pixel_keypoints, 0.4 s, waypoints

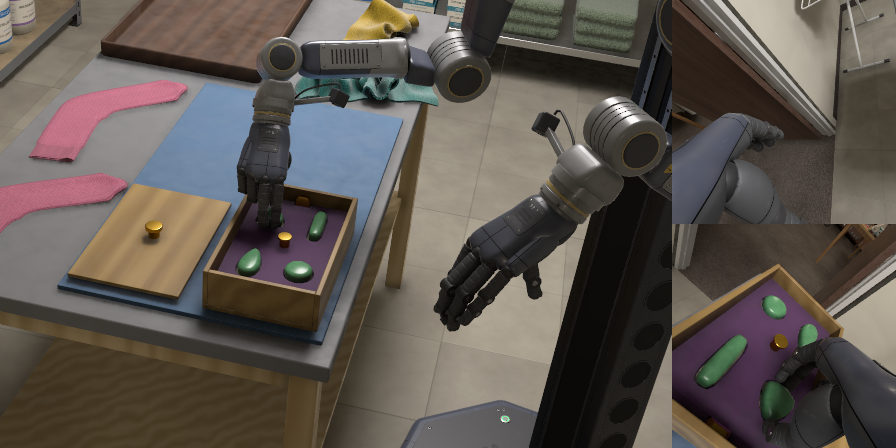R -102 -22 1693, -8 82 57, -9 57 -82, 39, tips 15 20 124, 23 75 125, 6 74 125, -10 40 62, -22 40 56. L 175 85 1204, -8 82 57, 93 -15 34, 96, tips 15 12 123, 21 -106 124, 4 -106 125, -13 -107 122, -28 -104 102. Base. Camera 1025, 8 -82 -57

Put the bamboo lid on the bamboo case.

R439382500438462501433494499t500497500i500501500m500503500r500500504l501499504 L670480500696597500607623500 B500500500
